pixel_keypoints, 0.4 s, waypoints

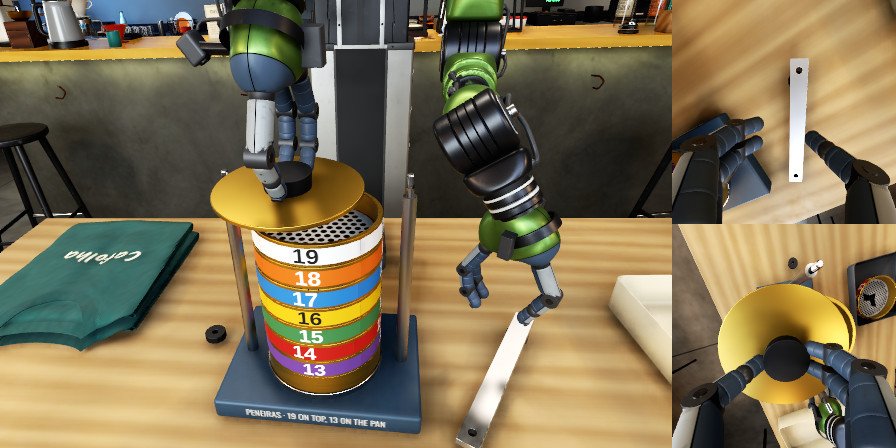R -48 -51 424, 5 82 58, 22 -57 79, 40, tips 0 -27 144, 12 30 146, -12 29 146. L 220 105 579, 4 83 56, 76 34 -55, 45, tips 0 32 145, 12 -30 146, -12 -30 147. Base. Camera 485, -3 -88 -48

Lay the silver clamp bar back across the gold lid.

R471248647475430648484400610t500534484i500470490m500470489 L699563528699678535654648521t500500500i500500500m500500500 B500500500
